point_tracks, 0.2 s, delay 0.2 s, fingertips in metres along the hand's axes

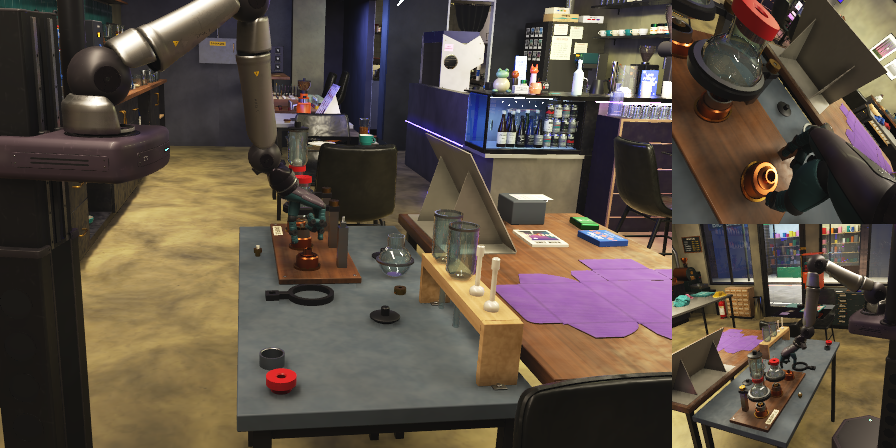R -71 30 1616, 2 98 20, 86 -12 49, 36, tips 15 13 126, 16 84 127, 5 44 92, -10 40 66, -22 39 60. Base. Camera 544, 3 -97 -26
0: (305.0, 187.2, 1.592)
1: (296.4, 236.5, 1.602)
2: (316.4, 233.7, 1.630)
3 thumb: (0.015, 0.013, 0.126)
4 index: (0.016, 0.084, 0.127)
5 middle: (0.005, 0.044, 0.092)
6 ring: (-0.010, 0.040, 0.066)
7 little: (-0.022, 0.039, 0.060)
base: (0.000, 0.000, 0.000)

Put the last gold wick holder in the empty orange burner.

0: (305.0, 187.3, 1.592)
1: (285.4, 238.1, 1.587)
2: (326.7, 232.3, 1.644)
3 thumb: (0.015, -0.012, 0.123)
4 index: (0.024, 0.106, 0.124)
5 middle: (0.006, 0.106, 0.126)
7 little: (-0.021, 0.039, 0.059)
